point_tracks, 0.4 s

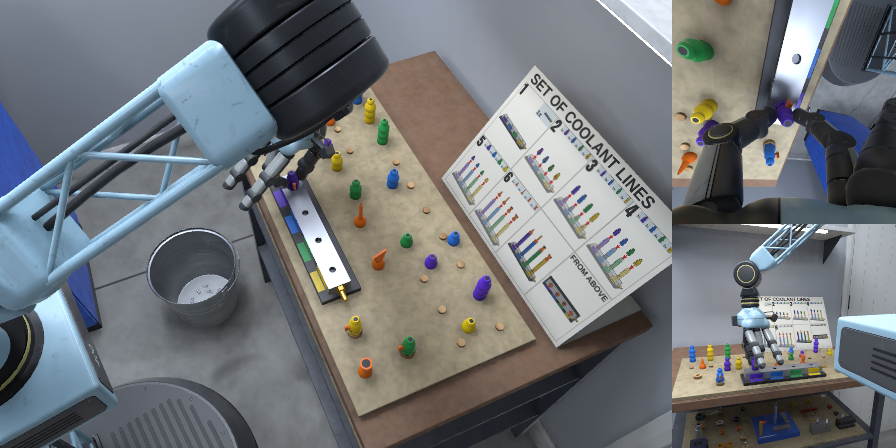R -88 -98 1118, -12 63 77, -80 40 -45, 18, tips 0 -21 176, 30 125 157, 0 20 179, -30 125 157. Base. Camera 957, 0 -56 -83
0: (295.1, 128.8, 1.026)
1: (299.2, 170.8, 1.127)
2: (283.4, 177.6, 1.109)
3: (0.000, -0.021, 0.176)
4: (0.030, 0.125, 0.157)
5: (0.000, 0.020, 0.179)
6: (-0.030, 0.125, 0.157)
base: (0.000, 0.000, 0.000)

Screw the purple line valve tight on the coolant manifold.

0: (295.4, 129.1, 1.026)
1: (295.8, 172.6, 1.123)
2: (287.2, 176.2, 1.114)
3: (0.000, 0.004, 0.163)
4: (0.030, 0.113, 0.166)
5: (0.000, -0.020, 0.156)
6: (-0.030, 0.115, 0.165)
